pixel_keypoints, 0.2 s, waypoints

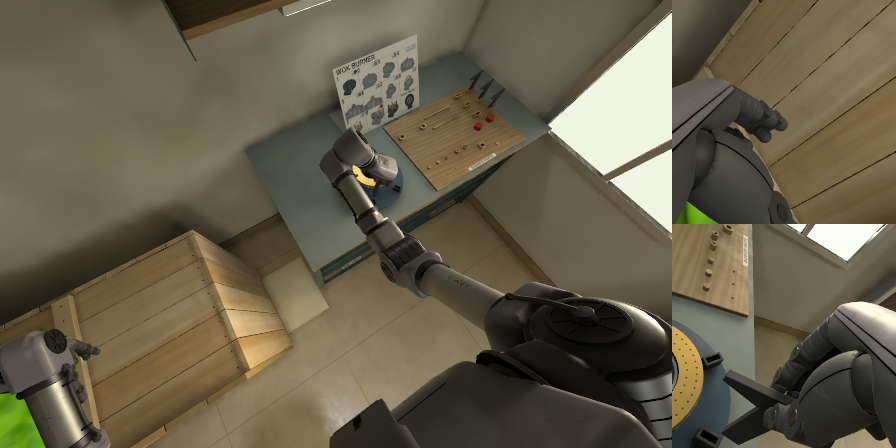R 145 -150 810, 1 36 93, 100 -8 2, 2, tips 15 37 124, 21 55 125, 5 54 126, -12 42 56, -28 40 51. L -577 346 564, 10 83 55, 56 41 -72, 96, tips 15 12 123, 26 -105 124, 5 -106 125, -16 -106 122, -40 -102 103. Base. Camera 943, 0 -36 -93

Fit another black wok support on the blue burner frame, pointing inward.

R549401517541434514545433514t504530486i499483492m500483491r500501499l500501499 L212679500 B500500500
